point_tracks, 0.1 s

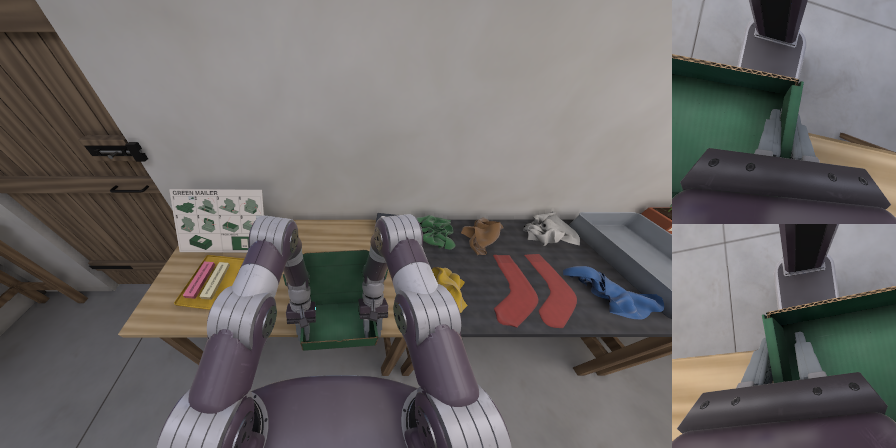R 128 379 787, 3 96 27, -100 4 -4, 32. L -113 390 786, 3 95 32, -100 5 -5, 14. Base. Camera 846, 0 -73 -69
0: (371.9, 301.2, 0.755)
1: (378.7, 330.5, 0.788)
2: (364.0, 331.3, 0.786)
10: (300.0, 305.9, 0.747)
11: (297.9, 334.6, 0.785)
12: (307.7, 333.9, 0.786)
base: (0.000, 0.000, 0.000)

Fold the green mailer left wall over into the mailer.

0: (371.8, 301.0, 0.758)
1: (378.7, 330.5, 0.789)
2: (364.0, 331.3, 0.787)
10: (299.8, 306.7, 0.755)
11: (297.9, 336.6, 0.785)
12: (307.1, 335.9, 0.787)
